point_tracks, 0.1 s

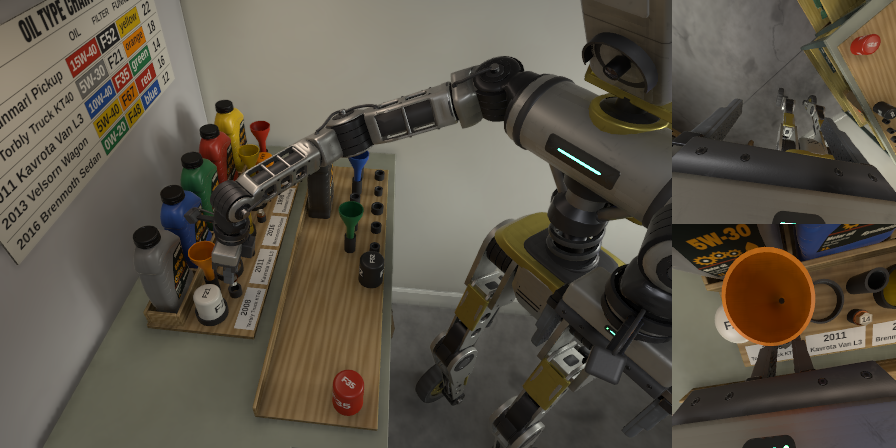R -225 106 939, -18 70 69, 9 -69 72, 20. L 276 169 485, 0 72 69, -50 -60 62, 110. Base. Camera 812, 0 -72 -69
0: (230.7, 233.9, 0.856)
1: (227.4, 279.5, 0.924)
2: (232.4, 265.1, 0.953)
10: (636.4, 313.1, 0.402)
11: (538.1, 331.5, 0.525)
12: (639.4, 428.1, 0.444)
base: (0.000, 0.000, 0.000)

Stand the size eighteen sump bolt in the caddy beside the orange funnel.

0: (230.9, 234.6, 0.857)
1: (228.9, 276.4, 0.933)
2: (231.3, 269.2, 0.948)
10: (636.5, 313.1, 0.402)
11: (538.2, 331.5, 0.525)
12: (639.5, 428.1, 0.444)
